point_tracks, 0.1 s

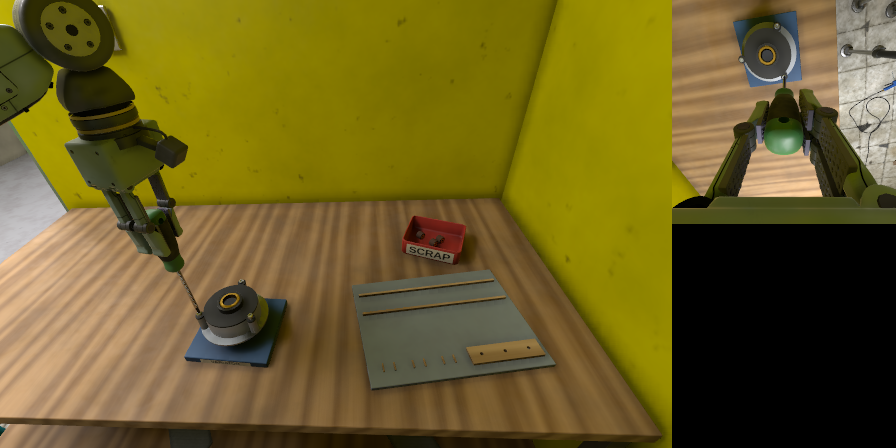R -244 13 450, 6 81 58, -26 58 -77, 31. Base. Camera 511, -6 -81 -58
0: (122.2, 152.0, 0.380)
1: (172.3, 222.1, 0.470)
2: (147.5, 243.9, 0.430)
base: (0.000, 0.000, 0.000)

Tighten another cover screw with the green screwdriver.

0: (121.1, 152.4, 0.379)
1: (162.5, 224.6, 0.466)
2: (156.6, 242.0, 0.433)
